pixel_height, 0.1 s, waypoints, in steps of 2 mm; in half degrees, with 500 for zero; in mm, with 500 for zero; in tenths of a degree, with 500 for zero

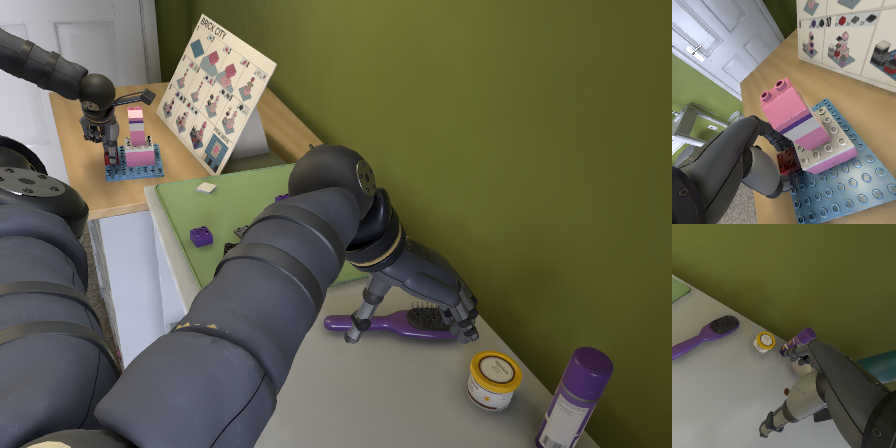R 114 441 465, 0 100 0, 96 0 28, 96, tips 15 -12 123, 21 106 124, 4 106 125, -13 107 122, -28 104 102. L -472 663 1217, 0 100 1, 40 0 -92, 39, tips 14 -20 124, 24 -73 125, 7 -75 125, -10 -41 60, -22 -40 54. Base. Camera 1492, 5 56 83, 100 -9 0

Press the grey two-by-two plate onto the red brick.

R404325525 L111152416500500500501t500500500i500500500m499501500r500501504l500500503 B499500500
